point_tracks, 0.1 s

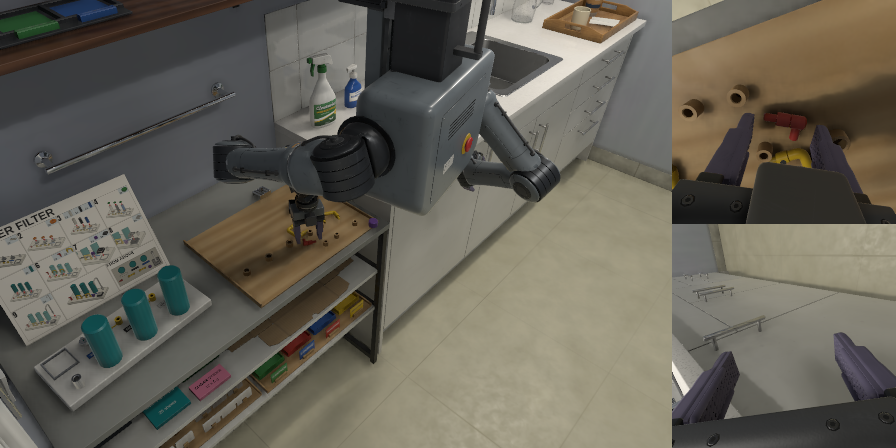R 488 -172 1819, 43 16 89, -36 93 1, 94. L -86 39 1625, 0 76 65, -95 20 -23, 58. Base. Camera 1118, 0 -76 -65
0: (467.7, 165.0, 1.712)
1: (480.5, 158.6, 1.818)
2: (468.5, 188.9, 1.819)
10: (306.1, 205.2, 1.547)
11: (295.4, 238.0, 1.616)
12: (319.6, 232.8, 1.634)
base: (0.000, 0.000, 0.000)

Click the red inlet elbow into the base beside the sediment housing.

10: (306.3, 208.7, 1.556)
11: (295.7, 241.1, 1.625)
12: (319.7, 235.8, 1.643)
